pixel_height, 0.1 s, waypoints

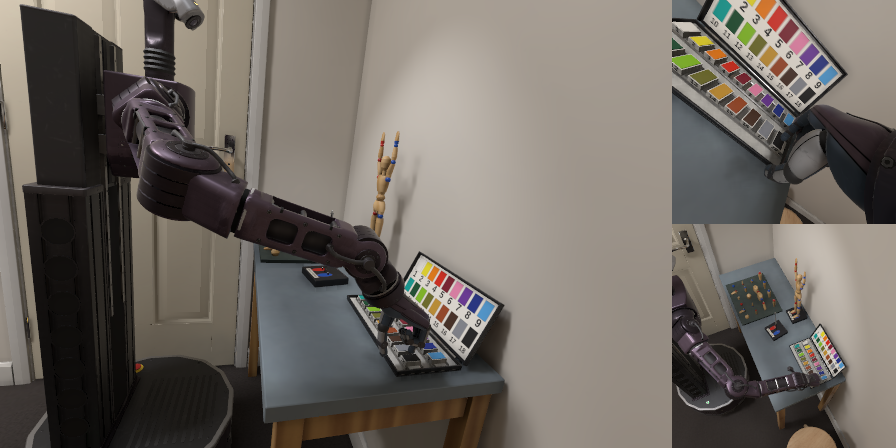R 145 309 466, 1 100 0, 96 -1 28, 25, tips 13 13 105, 13 65 106, 5 37 62, -8 33 55, -18 33 50. Base. Camera 345, 3 22 97, 99 -12 0

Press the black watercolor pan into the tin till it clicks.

R395344041500501500509t500489500i500512500m500500500r499500500l500500499 B500500499
